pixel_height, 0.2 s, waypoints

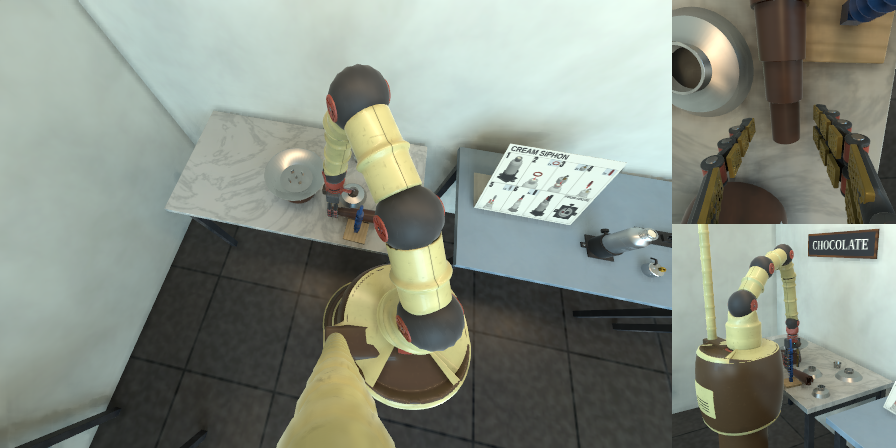R -2 1009 469, 1 100 -1, -20 -1 -98, 68. Camera 1068, 0 93 36, 100 0 0

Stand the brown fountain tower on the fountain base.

R334208038501499501497
